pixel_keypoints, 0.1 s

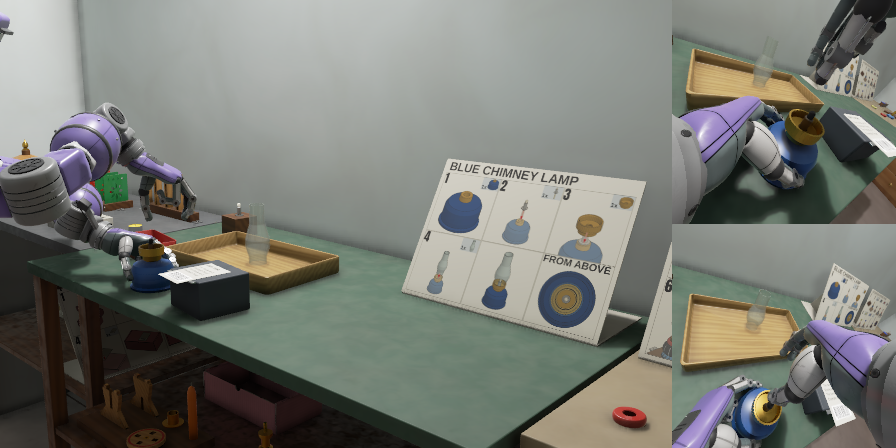R -356 -22 1558, 1 95 31, 99 -6 14, 59, tips 15 10 125, 23 83 126, 7 84 125, -10 41 66. L -392 101 1573, 49 69 -54, -81 13 -57, 79, tips 15 1 125, 24 -93 126, 6 -94 125, -10 -43 56. Base. Camera 482, 0 -97 -22

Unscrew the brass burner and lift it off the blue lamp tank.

R316412499299499492340496497t500500500i500500500m500499500r500500500 L297511500297574503335565497t501464498i499519500m499517499r500500500 B500500500
